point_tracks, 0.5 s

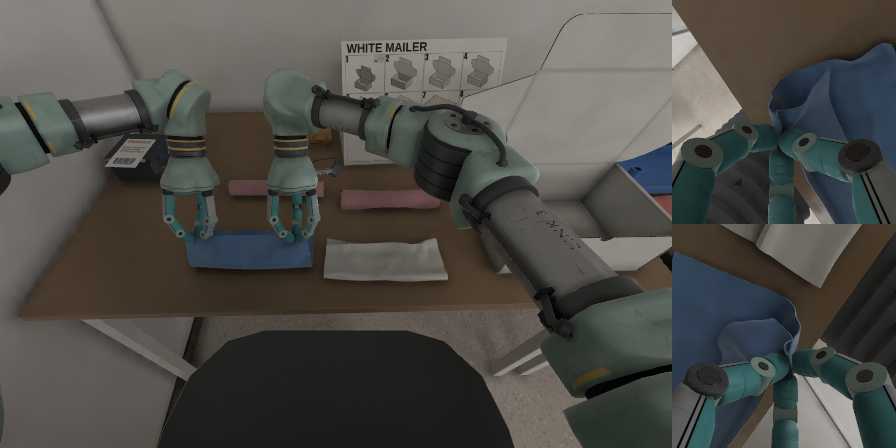R -77 18 569, 0 93 37, 0 37 -93, 5, tips 0 -5 145, 10 8 147, -11 7 147. L -268 19 568, -7 93 37, -3 -37 93, 4, tips 0 5 145, 11 -8 147, -10 -8 147. Base. Head 0 50. Camera 534, 0 -64 -77
0: (291.5, 170.8, 0.524)
1: (295.8, 230.0, 0.580)
2: (294.2, 235.1, 0.557)
3: (0.000, -0.005, 0.145)
4: (0.010, 0.008, 0.147)
5: (-0.011, 0.007, 0.147)
10: (189.1, 171.1, 0.524)
11: (198.8, 230.2, 0.580)
12: (193.7, 235.3, 0.557)
13: (0.000, 0.005, 0.145)
14: (0.011, -0.008, 0.147)
15: (-0.010, -0.008, 0.147)
base: (0.000, 0.000, 0.000)
head: (0.001, 0.873)

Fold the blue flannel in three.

0: (290.2, 179.9, 0.510)
1: (294.5, 241.1, 0.561)
2: (293.1, 245.5, 0.542)
3: (0.000, -0.002, 0.143)
4: (0.010, 0.006, 0.147)
5: (-0.011, 0.005, 0.147)
10: (184.4, 179.6, 0.509)
11: (194.1, 240.7, 0.560)
12: (189.6, 245.1, 0.541)
13: (0.000, 0.001, 0.142)
14: (0.010, -0.005, 0.147)
15: (-0.010, -0.006, 0.147)
